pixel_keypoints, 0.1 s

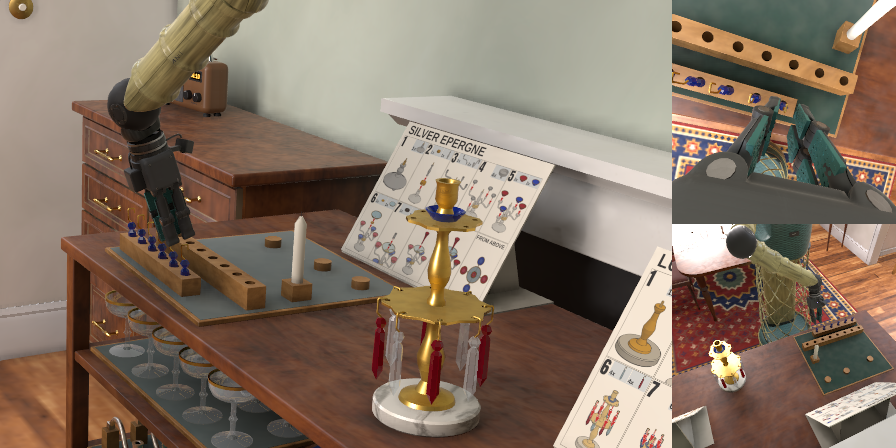R -277 8 1919, 22 88 42, 51 26 -82, 22. Base. Camera 657, 7 -96 -26

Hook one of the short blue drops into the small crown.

R318418500333507500343517500 B500500500
